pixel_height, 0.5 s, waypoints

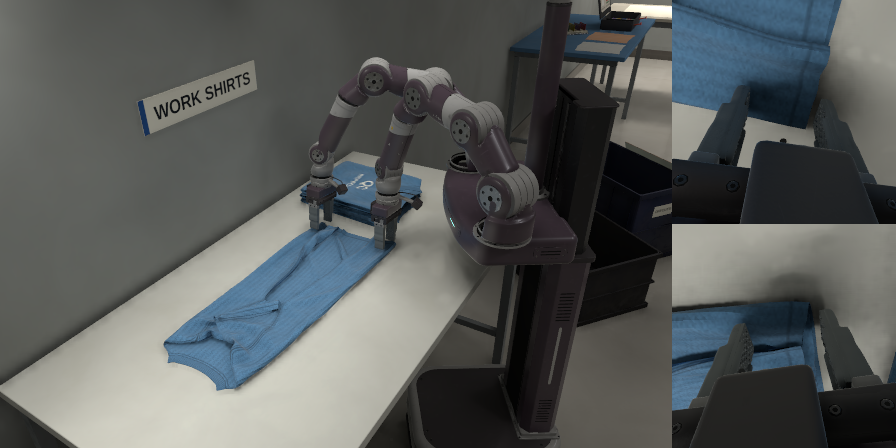R -79 871 1518, -6 99 -9, 56 11 82, 60. L 111 876 1400, -5 99 -9, 54 10 84, 58. Base. Camera 904, -2 50 86, 100 4 0

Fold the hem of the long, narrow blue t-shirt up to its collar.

R320225016501499500500 L385243015501501500500 B500500500
